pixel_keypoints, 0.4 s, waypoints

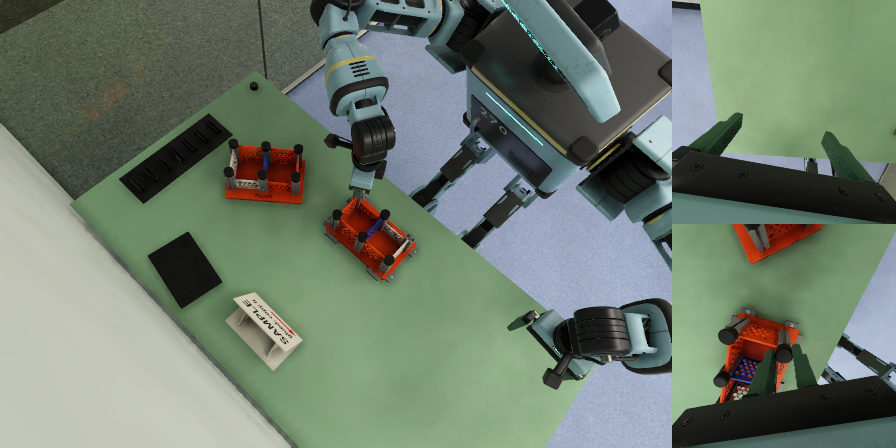R 56 -91 1043, -8 39 92, 22 -89 40, 23. L 405 255 883, -8 40 91, -62 -74 26, 110. Base. Camera 1028, 8 -40 -91

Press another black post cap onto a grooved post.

R531407501523452506525441497 L731672500 B500500500
